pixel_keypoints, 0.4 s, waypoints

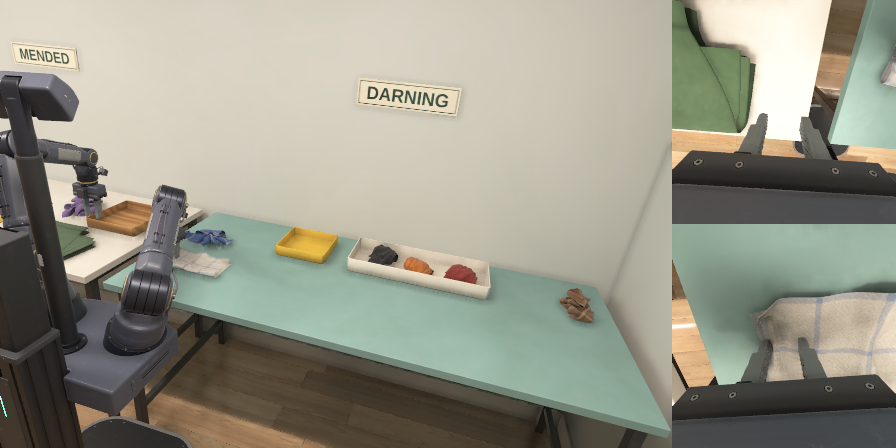R -669 123 1730, -7 91 40, 96 18 -23, 34. L -933 -39 1628, -8 92 39, 96 18 -22, 40. Base. Camera 861, 8 -92 -40

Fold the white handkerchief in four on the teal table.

R335504501333543499342546501 L254439500 B500500500
